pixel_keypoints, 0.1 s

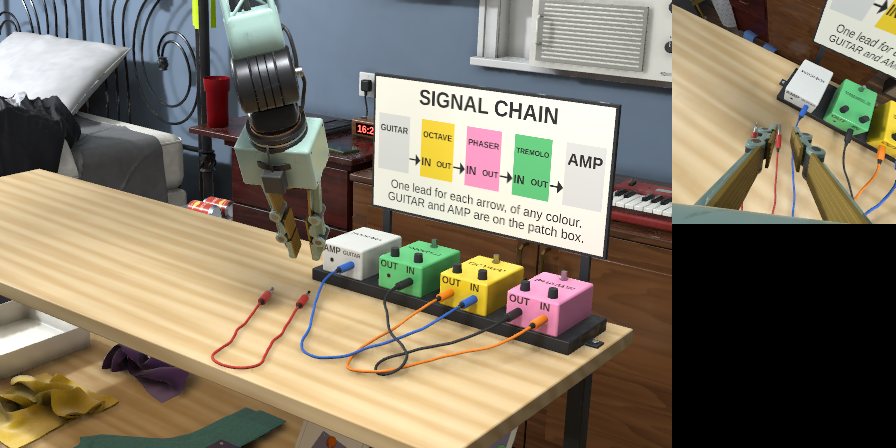R -51 31 1697, 14 70 70, 96 9 -28, 28. Camera 640, 1 -96 -29

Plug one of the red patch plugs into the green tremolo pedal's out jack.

R451455498448532498475535499
